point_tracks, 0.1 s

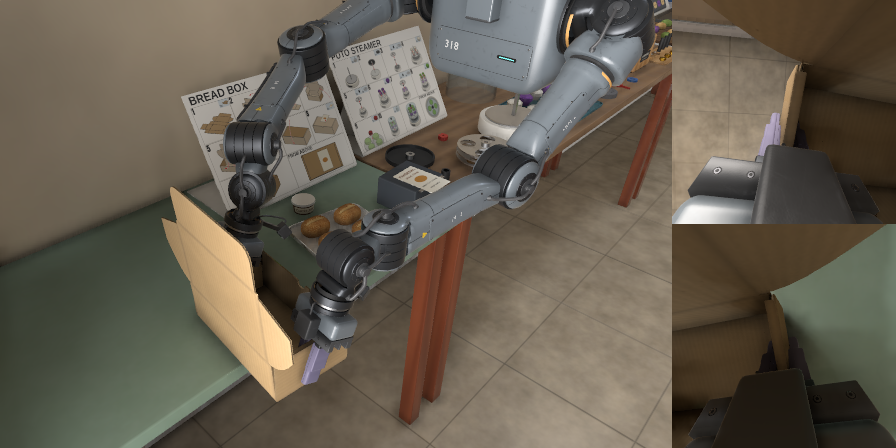R -210 124 1046, -30 90 31, -64 -43 64, 16. L -48 237 894, -30 90 32, -64 -44 63, 14. Camera 1520, 1 -83 -56
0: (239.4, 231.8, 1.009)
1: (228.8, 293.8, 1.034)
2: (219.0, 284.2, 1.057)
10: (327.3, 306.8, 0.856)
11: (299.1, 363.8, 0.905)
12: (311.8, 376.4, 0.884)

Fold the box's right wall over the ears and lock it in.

0: (240.3, 232.7, 1.011)
1: (231.6, 296.5, 1.033)
2: (217.8, 282.9, 1.065)
10: (328.0, 307.2, 0.858)
11: (300.2, 365.0, 0.905)
12: (311.3, 376.0, 0.886)
